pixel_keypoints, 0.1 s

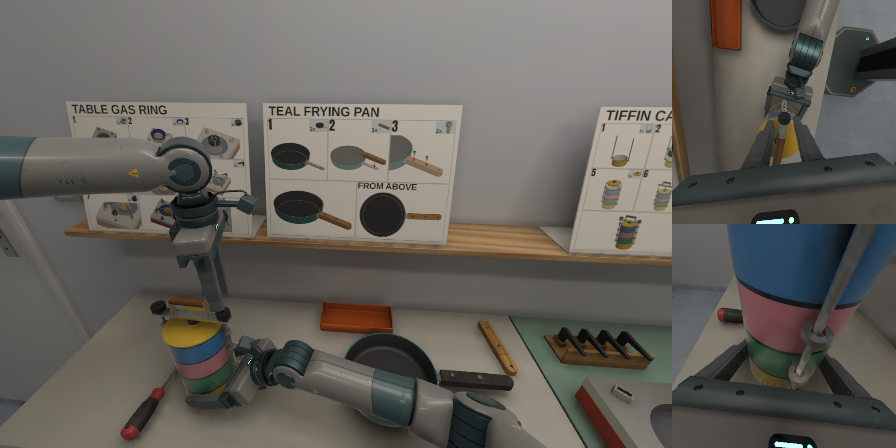R -299 361 670, -84 32 44, 27 -46 85, 115. L -225 139 539, 0 88 48, 17 47 -87, 35. Base. Head 5 28. Camera 663, 0 -88 -47

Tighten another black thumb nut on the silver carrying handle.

R410717500357763507391691494 L369528500389618511376596488 B500500500
